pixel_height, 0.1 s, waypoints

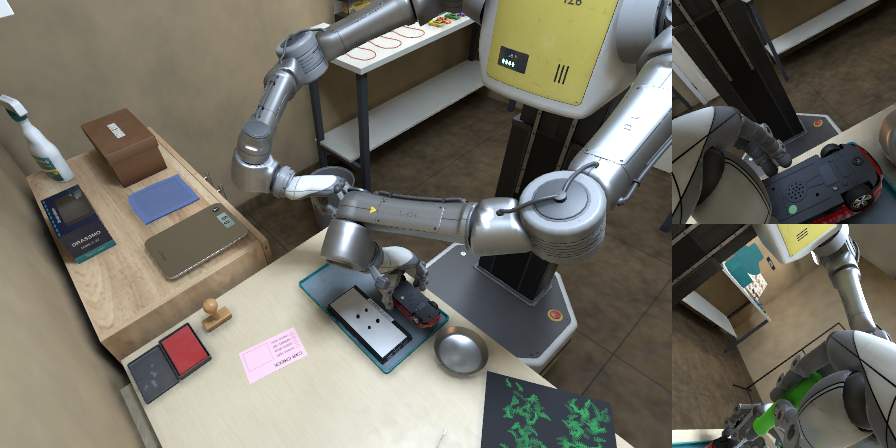R -22 602 619, 47 82 -33, 87 -50 0, 3, tips 21 60 123, 27 80 138, 5 79 139, -11 43 71. L 89 736 523, 12 98 -14, -77 1 -63, 70, tips 12 -7 134, 26 -94 135, 7 -94 136, -11 -45 66. Base. Camera 777, -6 70 71, 100 8 0

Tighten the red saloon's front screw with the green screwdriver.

R349221175500500500497t505524481i497480496m500480494r500500500 L405294040500500500499t500499500i500501500m500501500r500500504 B500500500
